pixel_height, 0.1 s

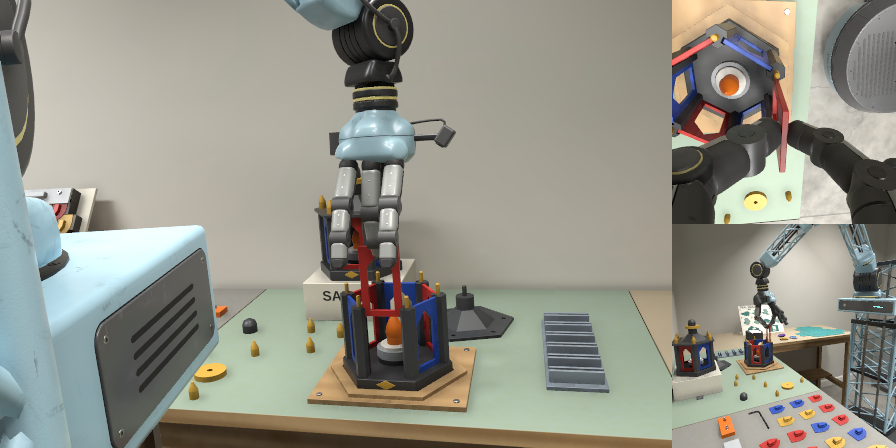R 45 202 844, -3 99 -11, -30 -12 -95, 0, tips 0 -13 175, 30 95 176, 0 10 178, -30 95 176. Camera 423, -2 20 98, 100 8 0

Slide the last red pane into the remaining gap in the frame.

R382262193t500510495i500500500m500483492r500500500
